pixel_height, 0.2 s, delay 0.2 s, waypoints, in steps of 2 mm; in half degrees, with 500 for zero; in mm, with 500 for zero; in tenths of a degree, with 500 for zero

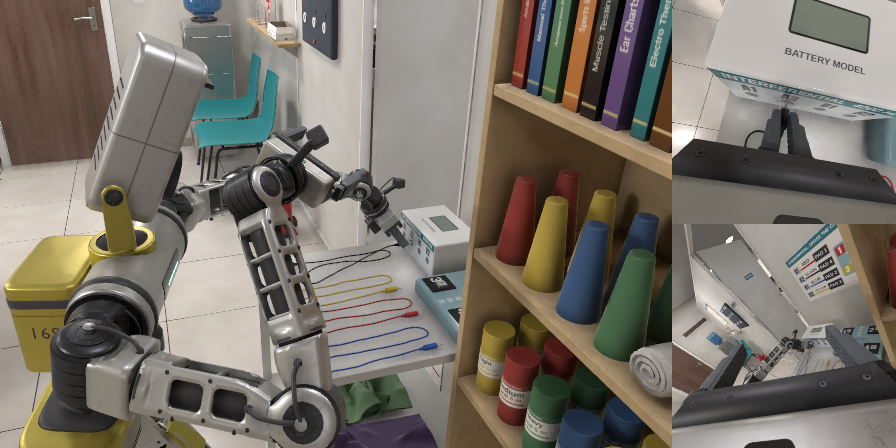R -9 334 905, 46 7 88, 79 42 -45, 110. L 175 745 1385, 55 82 17, 30 0 -96, 11. Base. Camera 1635, 0 45 89, 100 -1 0

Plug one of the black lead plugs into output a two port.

R328154650 L405239445500499500489 B500500500
